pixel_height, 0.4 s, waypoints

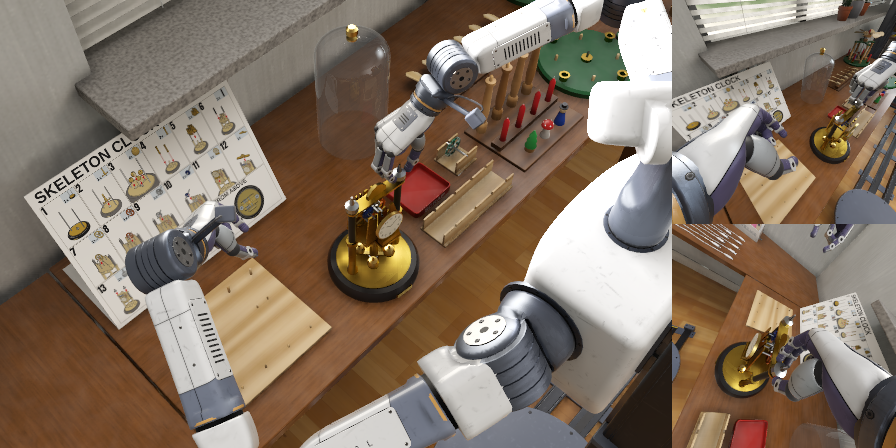R 95 1060 890, 0 100 0, -87 0 -49, 22, tips 15 28 124, 24 66 125, 6 65 125, -10 40 66, -21 39 60. L -164 959 667, 54 82 19, 34 0 -94, 21, tips 16 -22 124, 15 -72 126, 6 -43 74, -10 -40 66, -22 -39 59. Base. Camera 1322, -2 81 59, 100 2 0

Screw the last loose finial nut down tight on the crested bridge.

R398170260500470500483t501510497i499496499m500495498r500500498l500500498 L245238364t500500500i500500500m500500500r500500500l500500500 B500500500
